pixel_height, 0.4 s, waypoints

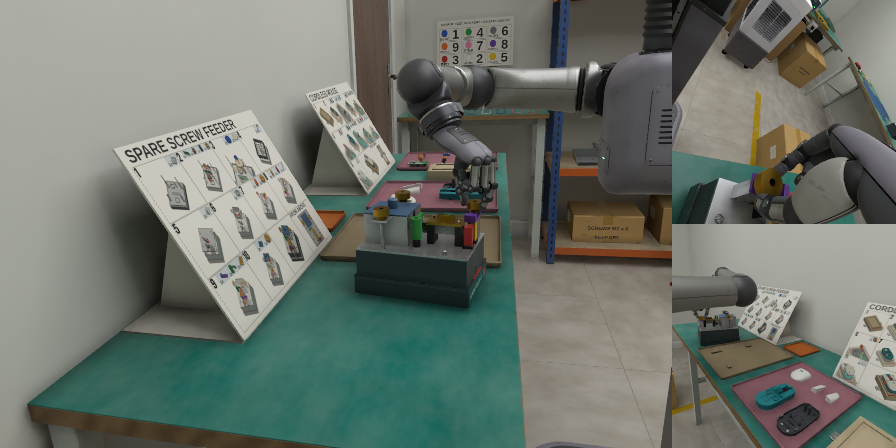R 196 233 810, 0 100 0, 62 0 -79, 10, tips 12 23 104, 13 55 105, 5 36 60, -8 34 53. Base. Camera 369, -2 30 95, 100 6 0

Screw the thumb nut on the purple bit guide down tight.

R473200136500589500490t501508498i501491498m500500497r500500497 B500500500
